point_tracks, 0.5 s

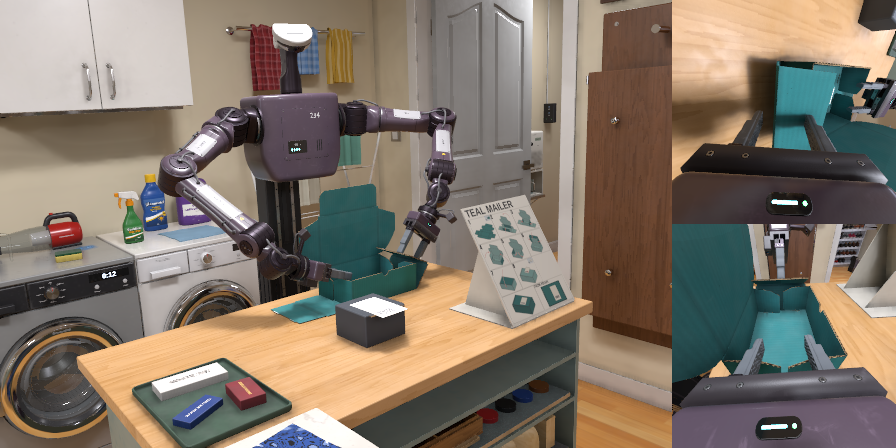R 10 136 1552, 79 18 59, 59 8 -81, 58. L 216 92 1698, -45 87 -19, -67 -48 -57, 60. Base. Camera 1366, -5 -98 -20
0: (302.6, 267.1, 1.481)
1: (330.5, 270.9, 1.583)
2: (347.4, 275.1, 1.521)
10: (424.6, 219.0, 1.722)
11: (399.4, 247.8, 1.676)
12: (415.4, 259.8, 1.721)
base: (0.000, 0.000, 0.000)

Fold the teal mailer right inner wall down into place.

0: (303.3, 270.8, 1.488)
1: (331.3, 274.7, 1.590)
2: (348.0, 279.1, 1.527)
10: (406.3, 222.8, 1.678)
11: (383.1, 256.7, 1.641)
12: (401.4, 265.0, 1.689)
